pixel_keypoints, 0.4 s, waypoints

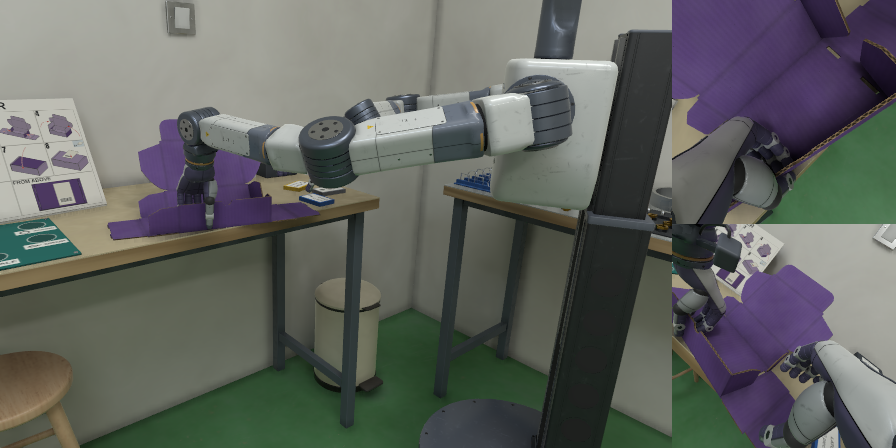R -96 -108 1202, -36 87 33, -79 -47 39, 70, tips 15 4 125, 22 89 126, 4 89 125, -13 89 122, -28 91 108. L -284 -1 1116, 12 99 0, 45 -6 -89, 0, tips 15 -40 122, 21 -53 122, 5 -55 121, -12 -62 120, -28 -59 109. Camera 1186, 3 -95 -31

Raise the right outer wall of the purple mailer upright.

R513402492504480509478450499t500500500i500500500r500500500l500500500 L366432504374510499371512504t502481492i500506498m499500500r500499501l501500500
